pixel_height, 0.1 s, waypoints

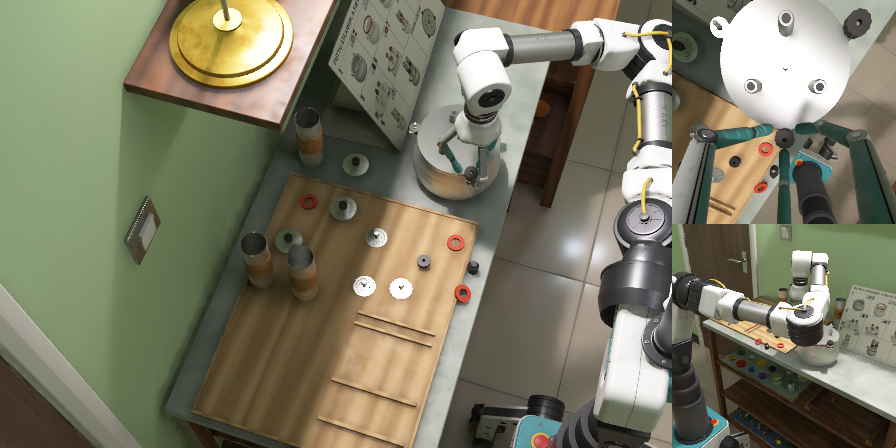R 198 1609 972, 0 100 -1, 95 0 -31, 35, tips 0 -23 199, 21 12 199, -20 12 200. Base. Camera 1747, -4 88 47, 100 4 0

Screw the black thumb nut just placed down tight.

R470171137500429501499t500500500i500500500m501500500 B500500500
